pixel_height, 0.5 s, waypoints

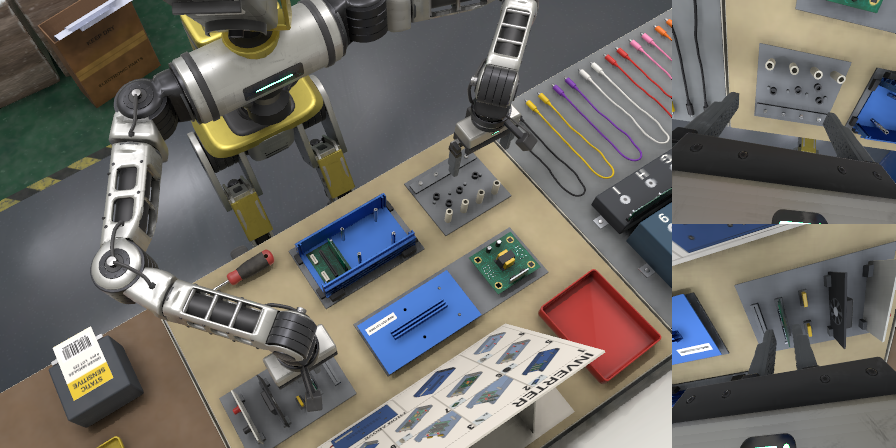R -125 1083 273, 0 100 0, -85 0 -52, 22. L 211 1034 678, 0 100 0, -87 0 -49, 110. Base. Camera 1155, -6 89 46, 100 7 0

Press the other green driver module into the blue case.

R308375039500499500500 L479155121 B500500500
